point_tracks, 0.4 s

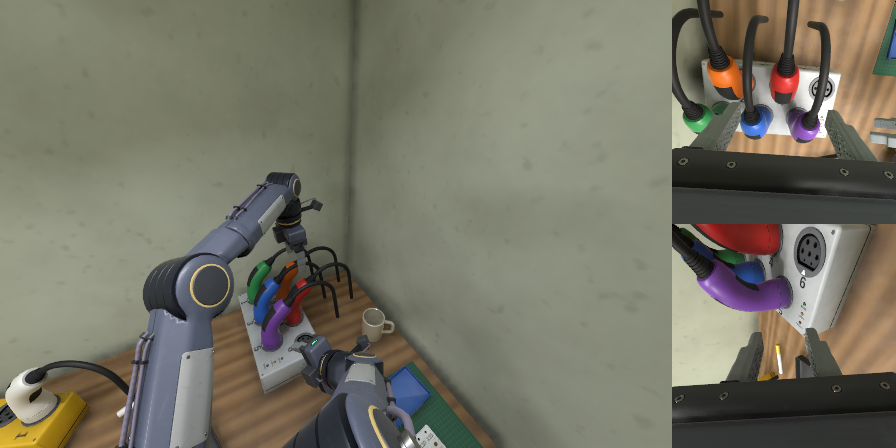R -85 323 607, -61 23 76, 44 90 8, 44. L -117 98 720, 5 85 53, 48 45 -75, 88. Base. Camera 1609, 0 -86 -51
0: (328.9, 365.4, 0.515)
1: (294.3, 343.9, 0.604)
2: (305.9, 366.0, 0.609)
10: (288.5, 221.7, 0.656)
11: (301.8, 267.6, 0.679)
12: (288.3, 247.0, 0.761)
base: (0.000, 0.000, 0.000)

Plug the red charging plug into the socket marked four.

done
